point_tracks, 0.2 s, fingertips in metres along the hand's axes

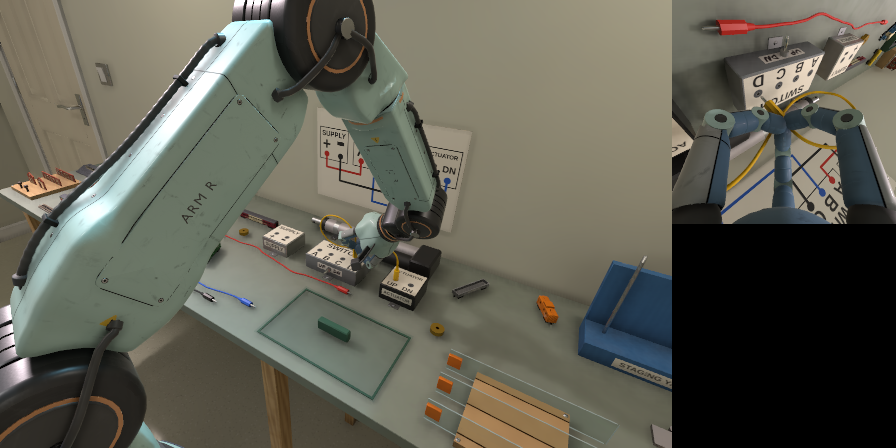R 44 51 801, -39 29 87, -33 -93 16, 1, tips 0 -6 130, 8 4 133, -9 4 133. Base. Camera 1391, 2 -87 -49
0: (380.8, 231.2, 0.696)
1: (355.9, 249.7, 0.799)
2: (352.9, 241.3, 0.803)
3 thumb: (0.000, -0.006, 0.130)
4 index: (0.008, 0.004, 0.133)
5 middle: (-0.009, 0.004, 0.133)
base: (0.000, 0.000, 0.000)

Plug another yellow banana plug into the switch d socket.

0: (381.4, 233.7, 0.699)
1: (356.2, 251.4, 0.803)
2: (353.1, 242.7, 0.806)
3 thumb: (0.000, 0.003, 0.123)
4 index: (-0.011, -0.006, 0.116)
5 middle: (0.009, -0.005, 0.117)
